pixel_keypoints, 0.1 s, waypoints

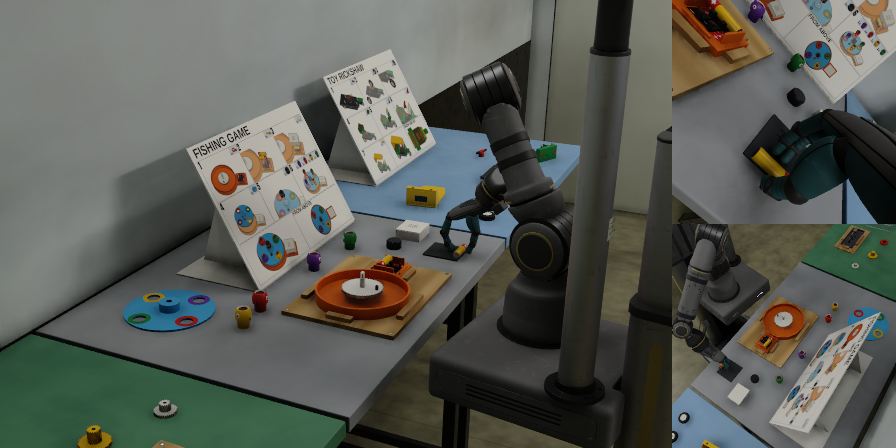R 257 48 1925, 0 93 36, -89 -16 42, 24, tips 13 21 104, 20 57 105, 6 58 106. Base. Camera 761, 0 -93 -36

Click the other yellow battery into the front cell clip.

R624451500629535501615531499t500504500i500492500m500491499 B500500500
